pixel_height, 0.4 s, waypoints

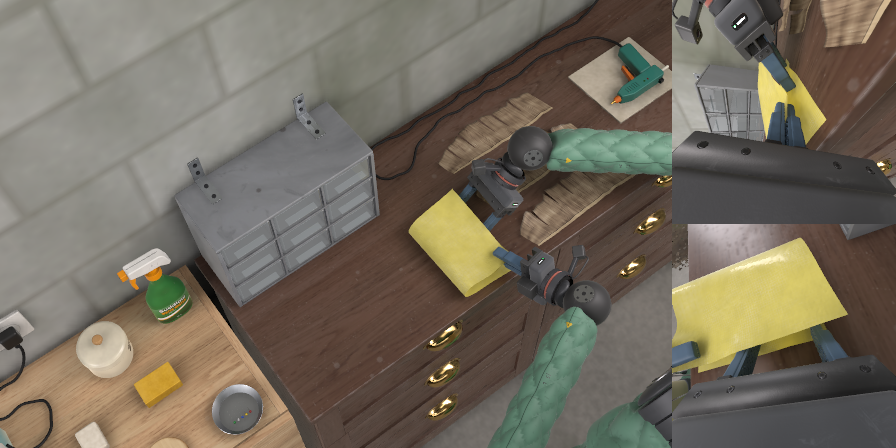R 122 1651 966, -60 71 -36, -51 0 86, 70. L 181 1629 870, -70 25 67, 15 97 -20, 2. Camera 1667, -8 86 51, 100 9 0

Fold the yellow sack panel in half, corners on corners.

R467219018500500499500 L499260014494500496498
